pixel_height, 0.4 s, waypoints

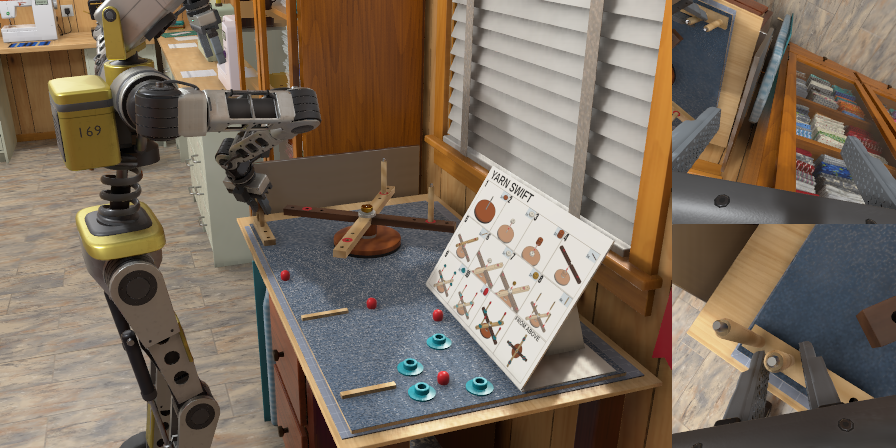R -214 702 1795, 25 86 45, 87 0 -50, 29. L -335 340 2002, 23 97 11, -43 0 90, 110. Base. Camera 778, -1 39 92, 100 2 0

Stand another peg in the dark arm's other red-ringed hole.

R260207076500500500471 L214055437 B500500500
